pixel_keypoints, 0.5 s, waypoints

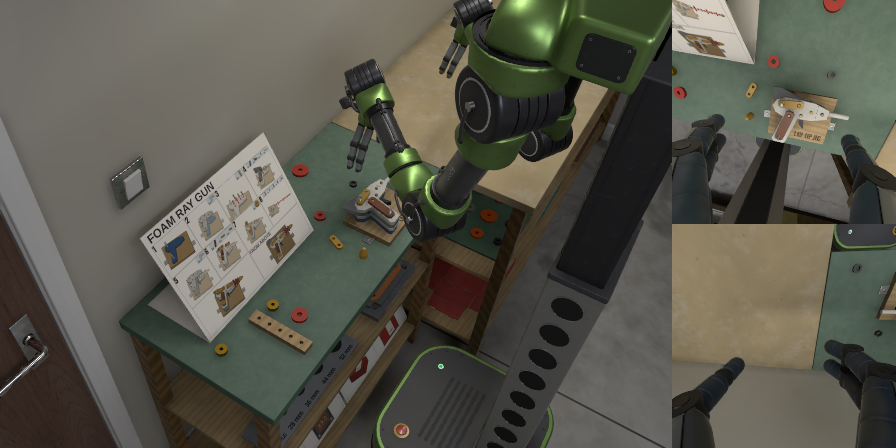R 322 -447 1778, -17 50 85, -48 71 -51, 86, tips 0 -52 145, 12 52 147, -12 51 146. L 78 -181 1614, -8 76 64, 47 -54 70, 126, tips 0 73 146, 12 -72 147, -12 -72 147. Base. Camera 1281, 3 -68 -73

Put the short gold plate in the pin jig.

R631205500624237501607273499t500500500i500500500m500500500 L545341501544387498512409508t500489500i500511500m500510500 B500500500
